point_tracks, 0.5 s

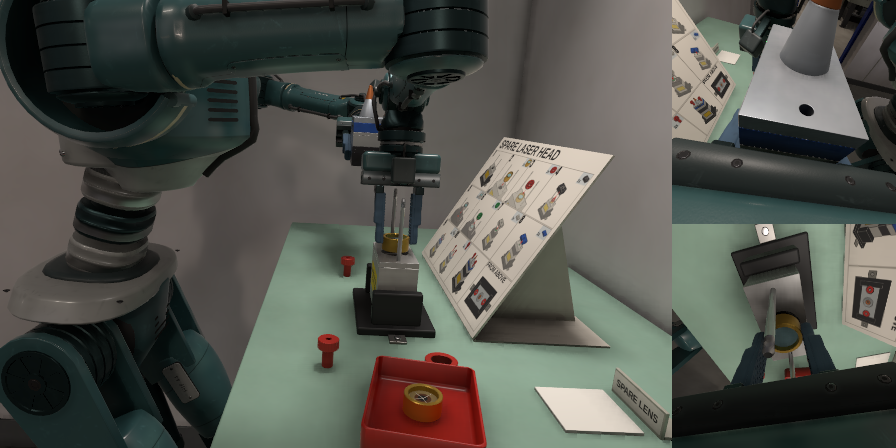R 89 17 738, -4 100 9, 100 4 2, 39. L 55 -129 908, -1 54 -84, -100 -5 -2, 56. Base. Camera 304, 5 -97 -22
0: (399.7, 153.1, 0.728)
1: (375.5, 233.5, 0.738)
2: (414.7, 235.2, 0.739)
10: (362.8, 127.6, 1.008)
11: (344.4, 151.5, 0.907)
12: (385.8, 153.8, 0.908)
base: (0.000, 0.000, 0.000)

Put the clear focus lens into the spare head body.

0: (399.2, 159.4, 0.729)
1: (378.7, 239.8, 0.739)
2: (410.8, 241.1, 0.740)
10: (362.5, 126.6, 1.008)
11: (348.6, 150.3, 0.907)
12: (381.1, 152.1, 0.908)
